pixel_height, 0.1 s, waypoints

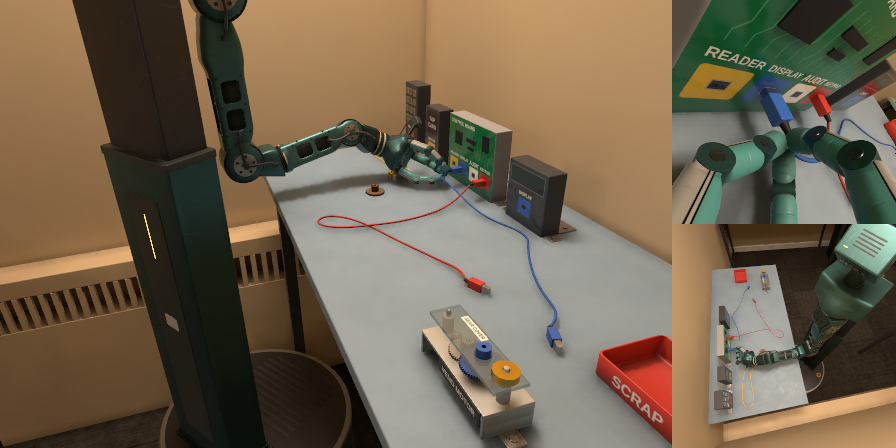R 224 422 1104, 79 30 -53, -47 -26 -84, 3, tips 0 -6 153, 9 5 153, -10 6 154. Base. Camera 461, -3 44 90, 100 6 0

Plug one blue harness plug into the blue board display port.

R446169040500500499497t500505500i498499499m508495498 B500500500
